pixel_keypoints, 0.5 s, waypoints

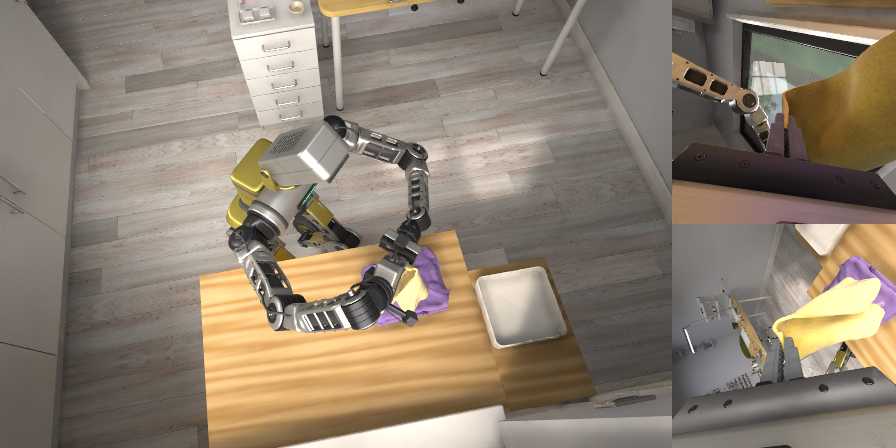R 150 96 1047, 50 -33 80, -22 85 49, 4. L 129 135 1272, -56 72 -42, 83 49 -26, 3. Base. Camera 1459, -4 -40 -91

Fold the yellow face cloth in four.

R540599494563561499560568496 L576500487557554502552550500 B500500500
